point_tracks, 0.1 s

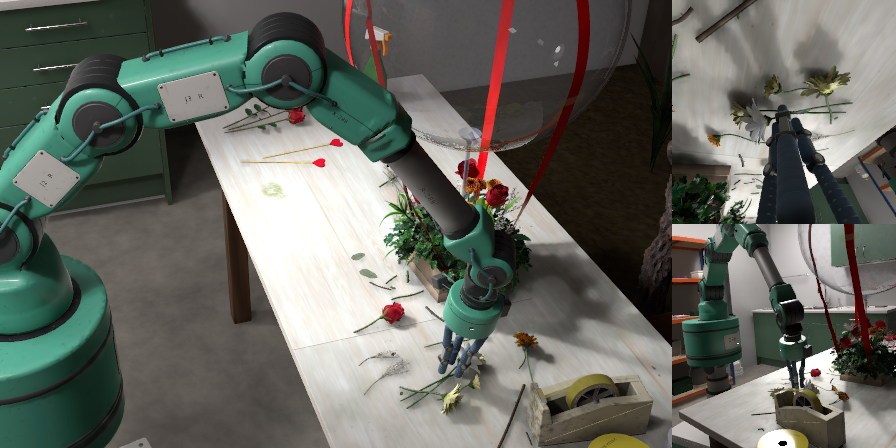R 224 274 1788, -15 72 68, -17 66 -74, 22. Camera 1279, 1 -82 -57
0: (465.6, 324.5, 1.707)
1: (451.4, 356.4, 1.803)
2: (449.8, 372.9, 1.773)

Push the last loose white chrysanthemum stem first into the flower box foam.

0: (464.4, 327.9, 1.712)
1: (450.5, 359.5, 1.808)
2: (448.9, 376.1, 1.778)
